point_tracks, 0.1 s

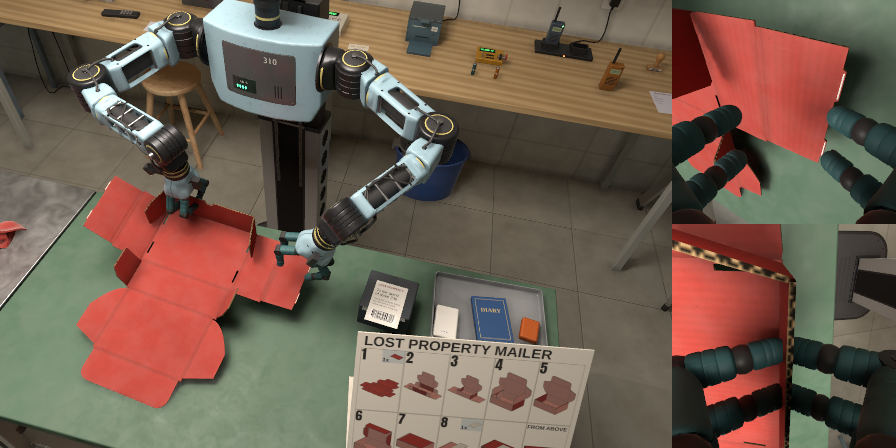R -356 -44 1261, 1 56 83, 32 -79 53, 0, tips 19 -5 108, 19 7 108, -19 6 108, -19 -6 108. L -92 93 1162, -50 46 73, 84 47 28, 55, tips 19 36 119, 19 -35 120, -19 -35 120, -19 35 119. Base. Camera 1882, 5 -67 -74
0: (177.8, 174.2, 1.161)
1: (188.8, 208.3, 1.256)
2: (192.6, 202.1, 1.266)
3: (0.019, -0.005, 0.108)
4: (0.019, 0.007, 0.108)
5: (-0.019, 0.006, 0.108)
6: (-0.019, -0.006, 0.108)
10: (319.7, 240.8, 1.074)
11: (308.3, 271.1, 1.172)
12: (280.1, 256.3, 1.152)
13: (0.019, 0.036, 0.119)
14: (0.019, -0.035, 0.120)
15: (-0.019, -0.035, 0.120)
16: (-0.019, 0.035, 0.119)
base: (0.000, 0.000, 0.000)

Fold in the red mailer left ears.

0: (177.7, 174.1, 1.161)
1: (188.8, 208.2, 1.256)
2: (192.6, 202.0, 1.266)
3: (0.019, 0.003, 0.102)
4: (0.019, -0.009, 0.091)
5: (-0.019, -0.009, 0.093)
6: (-0.019, 0.008, 0.096)
10: (324.5, 257.7, 1.101)
11: (308.8, 285.4, 1.197)
12: (283.6, 271.1, 1.174)
13: (0.019, 0.033, 0.118)
14: (0.019, -0.032, 0.118)
15: (-0.019, -0.032, 0.118)
16: (-0.019, 0.032, 0.118)
